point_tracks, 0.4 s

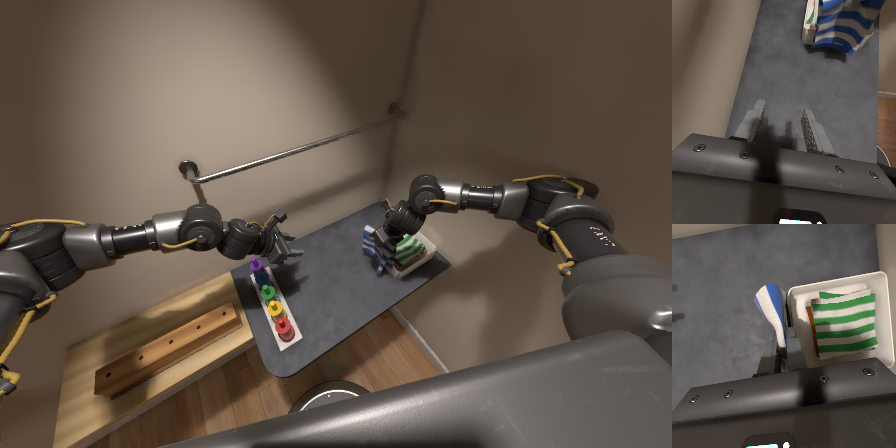R 150 50 774, -16 32 94, 82 -48 30, 9. L -126 67 695, 47 15 87, 52 74 -42, 49. Base. Head -11 49. Camera 773, 0 -66 -75
0: (392.1, 226.9, 0.661)
1: (375.1, 239.5, 0.769)
2: (381.6, 235.3, 0.778)
10: (265.7, 241.3, 0.591)
11: (299.4, 253.4, 0.680)
12: (289.5, 235.9, 0.709)
base: (0.000, 0.000, 0.000)
head: (-0.199, 0.851)

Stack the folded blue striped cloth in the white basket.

0: (399.5, 225.7, 0.684)
1: (383.7, 237.0, 0.795)
2: (388.0, 234.1, 0.800)
10: (265.7, 241.3, 0.590)
11: (299.4, 253.4, 0.680)
12: (289.5, 235.9, 0.709)
